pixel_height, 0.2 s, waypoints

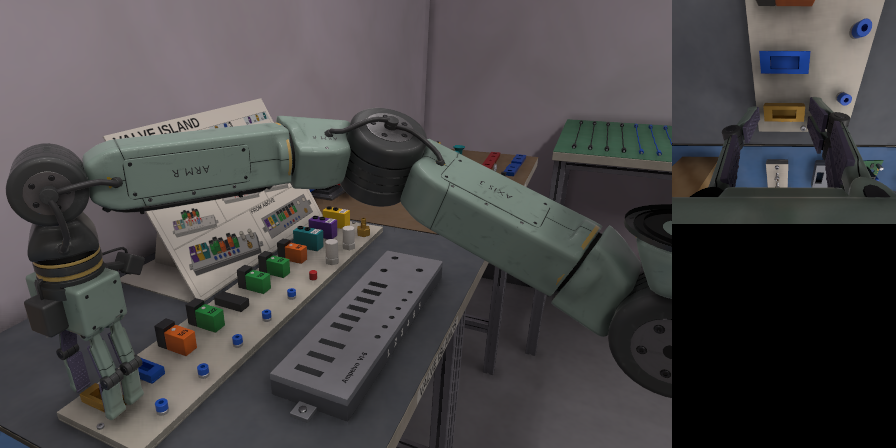R -281 388 463, 0 100 0, 89 0 -45, 62. Base. Camera 425, -1 38 93, 100 2 0

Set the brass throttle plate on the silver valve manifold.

R100388033500500500499
